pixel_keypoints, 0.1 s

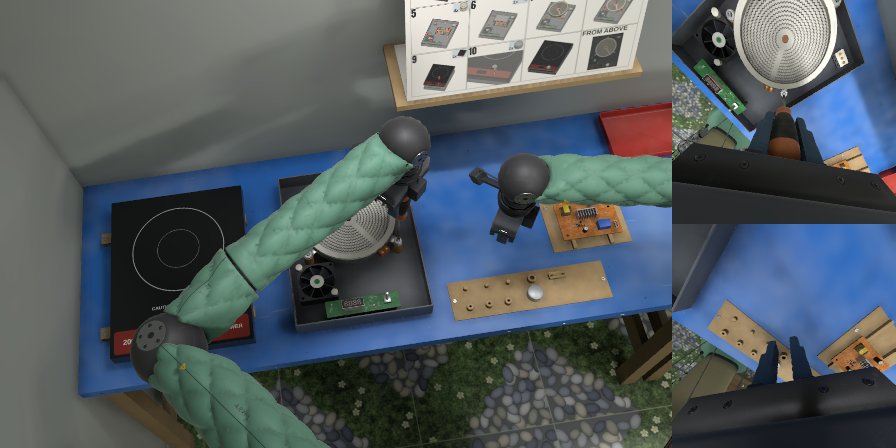R 337 17 1437, 5 46 89, 44 -81 39, 17. L 121 -38 1374, 4 46 89, 62 -71 34, 29. Base. Camera 1415, -5 -46 -89

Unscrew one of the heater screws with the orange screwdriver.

R677467500663522500670500500 L564419501567466496557471505 B500500500
